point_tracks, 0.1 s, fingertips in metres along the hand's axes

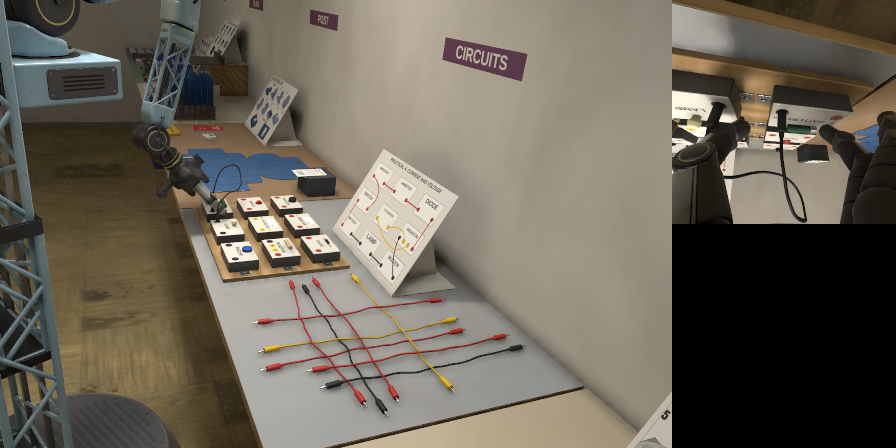R -378 -69 1711, 48 60 64, -51 -40 76, 95, tips 0 -58 176, 30 120 161, 0 60 178, -30 121 160. Base. Camera 712, 8 -92 -39
0: (187.1, 175.2, 1.635)
1: (219.1, 207.6, 1.667)
2: (206.3, 194.1, 1.755)
3 thumb: (0.000, -0.058, 0.176)
4 index: (0.030, 0.120, 0.161)
5 middle: (0.000, 0.060, 0.178)
6 ring: (-0.030, 0.121, 0.160)
base: (0.000, 0.000, 0.000)

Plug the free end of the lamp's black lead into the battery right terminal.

0: (186.7, 174.8, 1.633)
1: (219.2, 207.8, 1.663)
2: (205.6, 193.3, 1.756)
3 thumb: (0.000, -0.065, 0.176)
4 index: (0.030, 0.124, 0.157)
5 middle: (0.000, 0.061, 0.178)
6 ring: (-0.030, 0.124, 0.158)
